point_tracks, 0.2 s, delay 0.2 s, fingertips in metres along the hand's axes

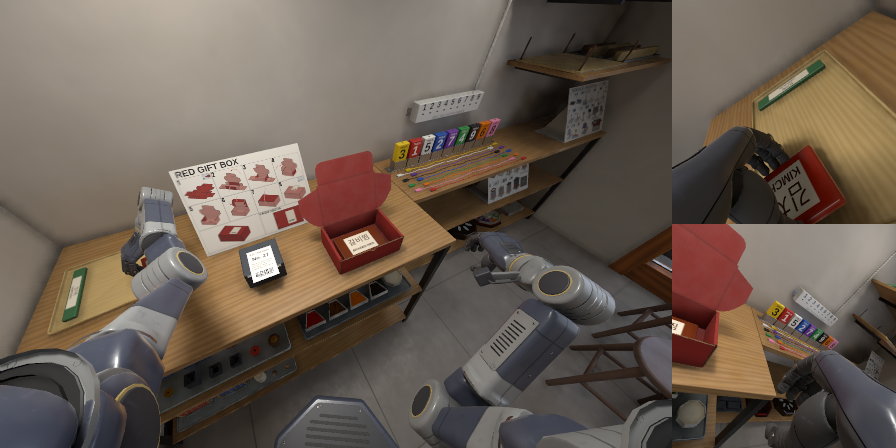R 349 86 572, 2 41 91, 6 -91 41, 36, tips 15 22 124, 21 72 125, 4 72 125, -12 72 122, -27 75 109. L -588 124 718, 0 69 72, 77 -46 44, 70, tips 15 3 124, 21 -82 125, 4 -82 125, -13 -81 121, -27 -79 110. Base. Head 4 46. Camera 1473, 0 -69 -72
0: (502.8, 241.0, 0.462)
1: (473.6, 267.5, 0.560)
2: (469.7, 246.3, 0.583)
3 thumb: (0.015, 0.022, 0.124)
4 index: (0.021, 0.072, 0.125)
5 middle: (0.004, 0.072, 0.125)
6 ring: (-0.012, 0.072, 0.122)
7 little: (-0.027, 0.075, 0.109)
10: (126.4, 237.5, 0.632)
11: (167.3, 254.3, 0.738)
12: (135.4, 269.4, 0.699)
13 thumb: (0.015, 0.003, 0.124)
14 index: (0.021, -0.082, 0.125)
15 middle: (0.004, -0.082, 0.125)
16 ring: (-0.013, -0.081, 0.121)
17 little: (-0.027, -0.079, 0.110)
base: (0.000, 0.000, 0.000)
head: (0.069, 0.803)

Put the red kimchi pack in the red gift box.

0: (503.6, 241.5, 0.461)
1: (474.2, 267.9, 0.559)
2: (470.2, 246.6, 0.582)
3 thumb: (0.015, 0.021, 0.124)
7 little: (-0.027, 0.074, 0.109)
10: (111.0, 222.5, 0.587)
11: (154.0, 244.0, 0.690)
12: (124.8, 256.9, 0.657)
13 thumb: (0.014, -0.013, 0.126)
14 index: (0.020, -0.073, 0.125)
15 middle: (0.004, -0.077, 0.125)
16 ring: (-0.013, -0.080, 0.122)
head: (0.068, 0.803)
